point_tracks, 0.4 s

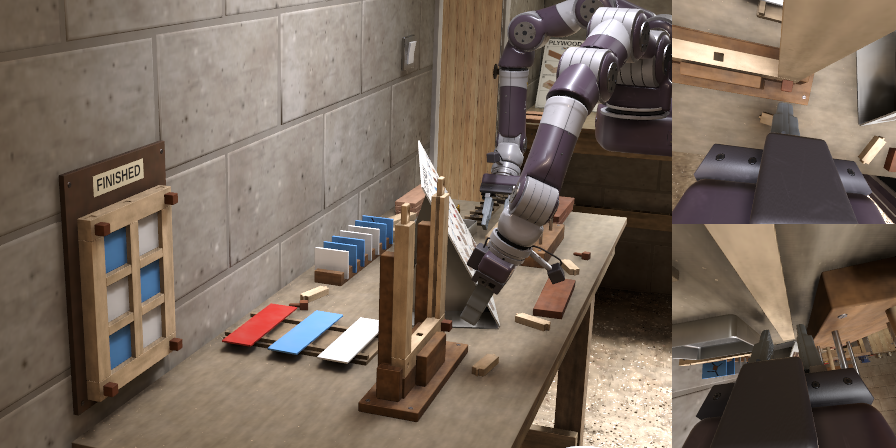R 374 0 2478, -24 89 -40, 93 10 -35, 36. L 224 150 1744, -39 83 39, 37 -25 90, 0. Base. Camera 710, 1 -96 -27
0: (502.9, 178.9, 2.525)
1: (482.2, 222.0, 2.487)
2: (505.6, 224.3, 2.468)
10: (503.1, 254.3, 1.697)
11: (471.8, 311.7, 1.753)
12: (468.7, 315.7, 1.735)
base: (0.000, 0.000, 0.000)

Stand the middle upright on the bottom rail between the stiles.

0: (502.7, 186.1, 2.530)
1: (482.1, 229.2, 2.492)
2: (505.3, 231.6, 2.473)
10: (503.2, 254.3, 1.697)
11: (471.9, 311.7, 1.753)
12: (468.8, 315.7, 1.735)
base: (0.000, 0.000, -0.001)
